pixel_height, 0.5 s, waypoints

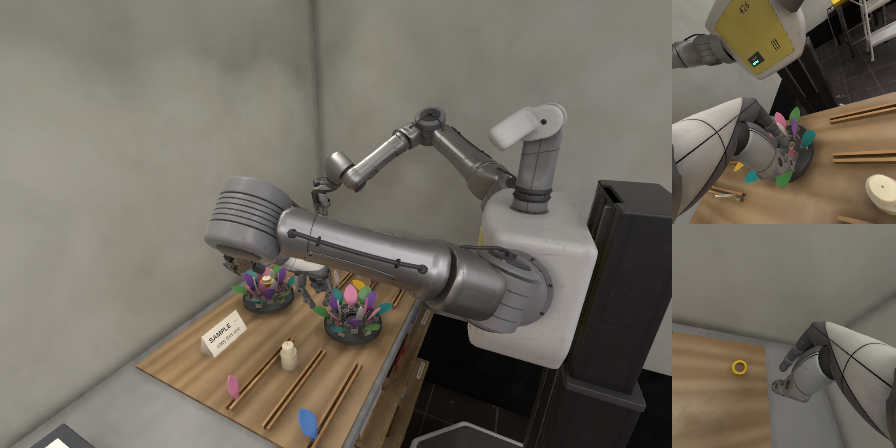R -68 438 1150, 0 100 0, -53 0 85, 7, tips 16 34 135, 16 67 136, 7 48 80, -11 44 71. L -61 510 711, 13 99 1, -99 13 -1, 7, tips 16 -33 134, 17 -67 135, 7 -47 80, -11 -43 71. Base. Camera 641, -1 38 92, 100 3 0

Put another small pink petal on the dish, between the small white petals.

R321215203500500500499t500500500i500500500m500500499r500500500 L249344125499544498499t500500500i500500500m500500499r500500500 B500500500
